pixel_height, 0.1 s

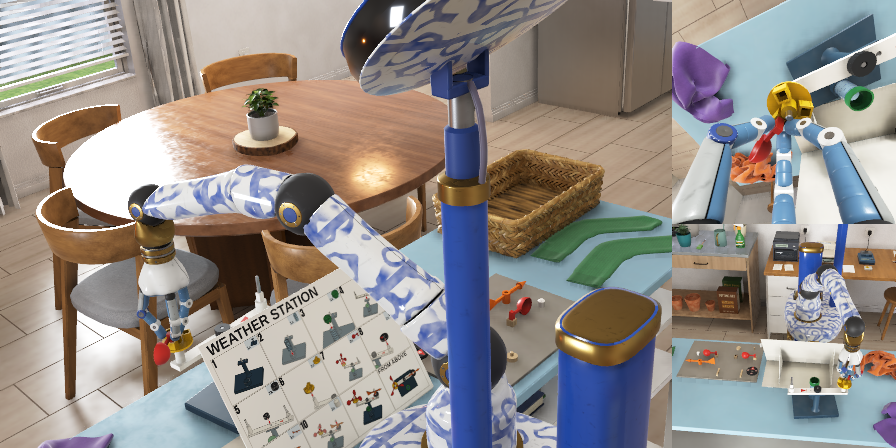R -383 827 1319, 0 100 -7, 99 0 -10, 11, tips 0 -21 147, 9 5 146, -8 5 147. Base. Camera 1048, -4 43 90, 100 10 0

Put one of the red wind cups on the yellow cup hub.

R171326230500500500522t500493500i512507500m488507499
